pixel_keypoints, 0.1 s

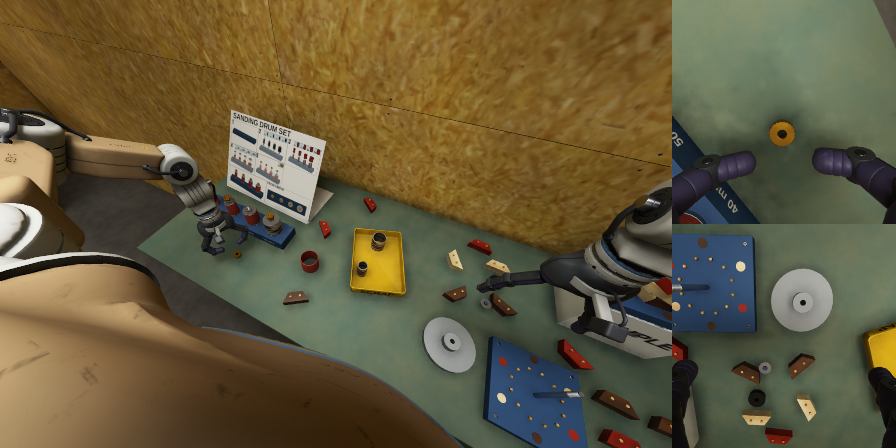R 339 143 392, 0 62 78, -88 -37 29, 126, tips 0 -74 146, 0 74 147. L -330 74 710, 4 66 75, -84 43 -33, 37, tips 0 27 130, 0 -27 131. Base. Head 28 51. Camera 658, 0 -62 -78

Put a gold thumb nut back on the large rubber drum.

R752576499 L381502522391543523404532517t500500500i500500500 B500500500
